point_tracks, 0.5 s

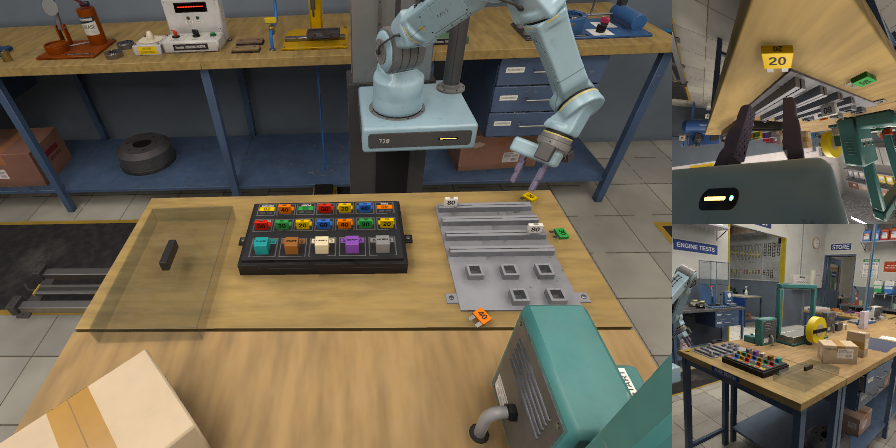R 447 -90 939, -34 88 34, 71 47 -53, 34. Base. Camera 1485, -5 -75 -66
0: (557.4, 133.5, 0.899)
1: (519.0, 178.6, 0.953)
2: (541.7, 188.6, 0.925)
base: (0.000, 0.000, 0.000)

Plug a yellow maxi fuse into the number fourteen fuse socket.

0: (574.6, 138.2, 0.906)
1: (533.6, 180.3, 0.971)
2: (553.8, 191.6, 0.936)
